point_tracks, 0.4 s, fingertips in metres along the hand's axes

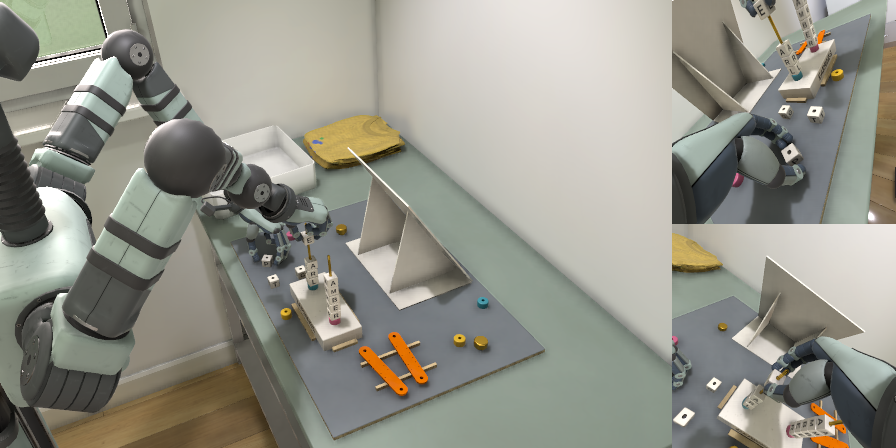R -51 17 1190, -1 63 78, 94 -26 23, 17, tips 13 23 105, 20 52 106, 5 53 105, -8 35 52. L -144 71 1368, 1 95 31, -98 -6 20, 33, tips 12 -16 104, 20 -62 105, 5 -62 106, -9 -34 55. Base. Camera 1629, -7 -81 -58
0: (305.4, 188.1, 1.096)
1: (297.3, 235.1, 1.185)
2: (316.6, 229.7, 1.194)
3 thumb: (0.013, 0.023, 0.105)
4 index: (0.020, 0.052, 0.106)
5 middle: (0.005, 0.053, 0.105)
6 ring: (-0.008, 0.035, 0.052)
10: (263.9, 202.1, 1.330)
11: (254.1, 256.3, 1.373)
12: (278.5, 258.1, 1.363)
13 thumb: (0.012, -0.016, 0.104)
14 index: (0.020, -0.062, 0.105)
15 middle: (0.005, -0.062, 0.106)
16 ring: (-0.009, -0.034, 0.055)
base: (0.000, 0.000, 0.000)

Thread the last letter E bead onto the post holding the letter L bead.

0: (307.5, 207.0, 1.118)
1: (300.3, 251.4, 1.208)
2: (317.6, 246.5, 1.215)
3 thumb: (0.013, 0.025, 0.105)
4 index: (0.020, 0.050, 0.105)
5 middle: (0.005, 0.052, 0.105)
6 ring: (-0.008, 0.034, 0.054)
10: (263.9, 202.1, 1.330)
11: (254.0, 256.3, 1.373)
12: (278.6, 258.1, 1.362)
13 thumb: (0.012, -0.017, 0.104)
14 index: (0.020, -0.063, 0.105)
16 ring: (-0.009, -0.034, 0.056)
